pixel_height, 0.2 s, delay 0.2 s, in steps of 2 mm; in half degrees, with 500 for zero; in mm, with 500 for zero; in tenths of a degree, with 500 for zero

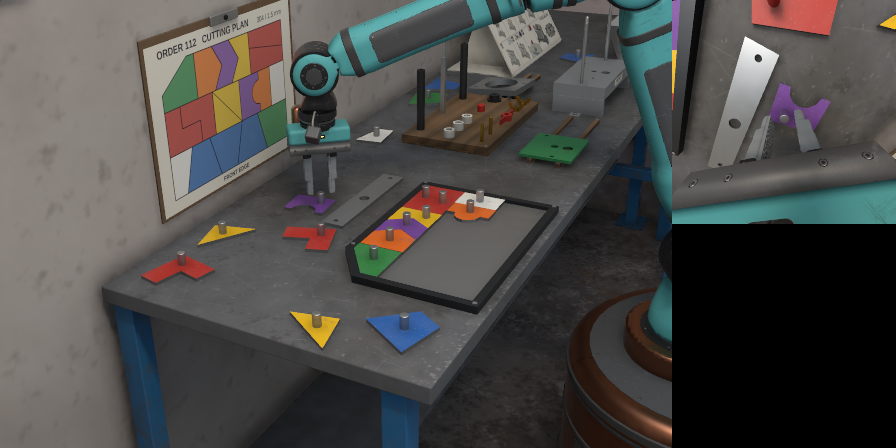R -52 644 1482, 0 100 0, -99 0 -16, 30. Base. Camera 1465, -2 44 90, 100 4 0

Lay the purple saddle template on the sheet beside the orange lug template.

R320195401500499500470 B500500500
